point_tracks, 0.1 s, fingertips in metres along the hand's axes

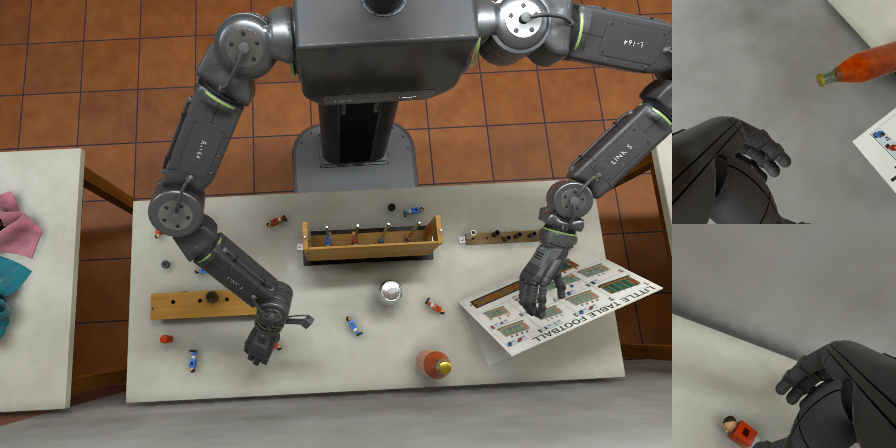R -158 292 1197, 0 21 98, -43 88 -19, 42, tips 13 12 105, 17 67 106, 3 67 106, -10 67 102, -23 69 91. L 401 148 949, 41 86 31, 88 -46 12, 50, tips 12 -8 104, 18 -71 106, 4 -70 105, -10 -71 102, -23 -73 92. Base. Camera 1946, 0 -21 -98
0: (262.2, 346.2, 1.080)
1: (275.2, 332.7, 1.203)
2: (263.4, 356.9, 1.191)
3 thumb: (0.013, 0.012, 0.105)
4 index: (0.017, 0.067, 0.106)
5 middle: (0.003, 0.067, 0.106)
6 ring: (-0.010, 0.067, 0.102)
7 little: (-0.023, 0.069, 0.091)
10: (527.4, 247.5, 0.912)
11: (560.8, 291.8, 0.953)
12: (530.2, 309.4, 0.945)
13 thumb: (0.012, -0.008, 0.104)
14 index: (0.018, -0.071, 0.106)
15 middle: (0.004, -0.070, 0.105)
16 ring: (-0.010, -0.071, 0.102)
17 little: (-0.023, -0.073, 0.092)
base: (0.000, 0.000, 0.000)

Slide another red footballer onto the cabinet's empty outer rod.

0: (262.2, 346.2, 1.080)
1: (275.1, 332.8, 1.203)
2: (263.4, 356.9, 1.191)
10: (539.8, 256.6, 0.890)
11: (569.0, 293.3, 0.951)
12: (539.9, 313.7, 0.942)
13 thumb: (0.012, -0.008, 0.105)
15 middle: (0.004, -0.070, 0.106)
